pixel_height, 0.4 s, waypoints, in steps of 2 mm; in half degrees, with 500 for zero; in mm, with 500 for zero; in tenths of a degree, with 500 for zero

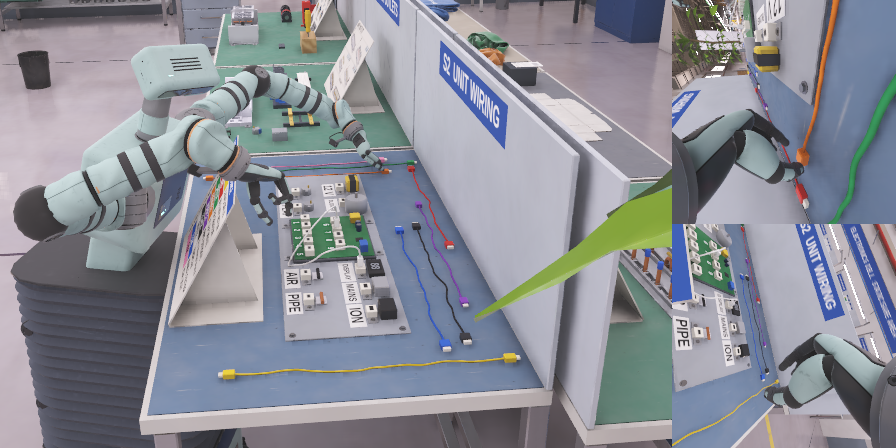R -115 586 1320, 30 94 -18, 79 -13 59, 17, tips 13 19 104, 12 60 105, 6 36 62. L 118 833 2227, 71 71 5, -7 0 100, 17, tips 13 -19 104, 13 -60 105, 5 -37 62. Base. Camera 1660, -1 42 91, 100 2 0

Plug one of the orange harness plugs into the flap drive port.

R277214537500500500499t500500500i500500500m499500500 L383170405500500500501t500500500i500500501m500500500 B500500500
